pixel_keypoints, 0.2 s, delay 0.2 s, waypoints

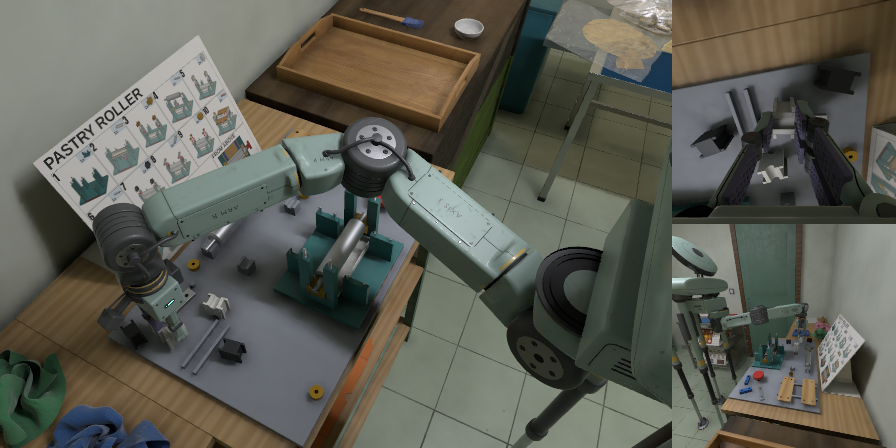R -279 173 869, -1 63 78, -78 -48 39, 23. Camera 845, 0 -63 -77

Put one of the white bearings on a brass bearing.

R347536443367615447360592450
